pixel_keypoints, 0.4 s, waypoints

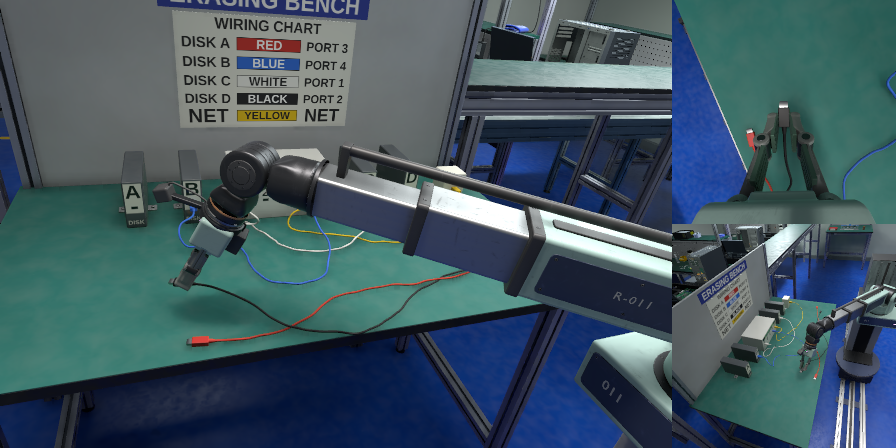R -244 85 764, -54 72 43, 3 -50 87, 14. Base. Camera 1364, 10 -86 -50

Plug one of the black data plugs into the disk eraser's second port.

R421454601394521631400515611 B500500500
